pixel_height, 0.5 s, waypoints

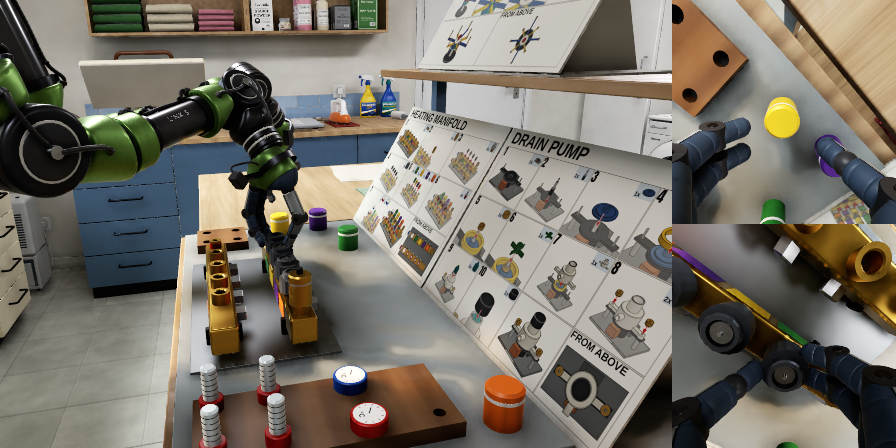R -106 286 849, 0 100 1, -83 0 55, 29, tips 0 -24 145, 12 22 146, -12 23 147. L -129 270 1117, 0 100 0, 58 0 82, 54, tips 0 36 145, 12 -35 146, -12 -35 146. Base. Camera 377, -1 30 95, 100 2 0

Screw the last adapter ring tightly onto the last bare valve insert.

R276237092499398500506t500497500i500502500m500502500 L278190107500502500501t500500500i500500500m500500500 B500500500
